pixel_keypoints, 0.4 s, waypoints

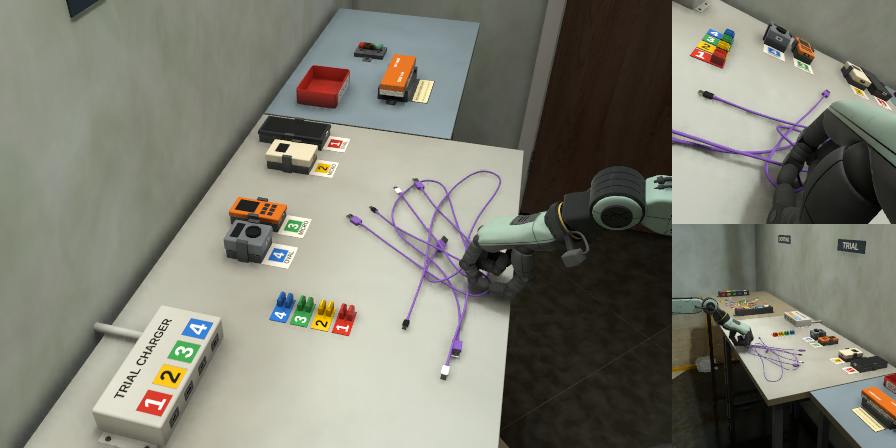R 249 108 1087, -13 81 57, -81 -42 41, 0, tips 23 47 129, 26 63 131, 8 52 82, -13 49 74. Base. Camera 1620, 1 -78 -62

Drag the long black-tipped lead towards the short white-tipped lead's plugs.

R697501459680596462668588462t499506497i500493496m500501494r500501495 B500500500
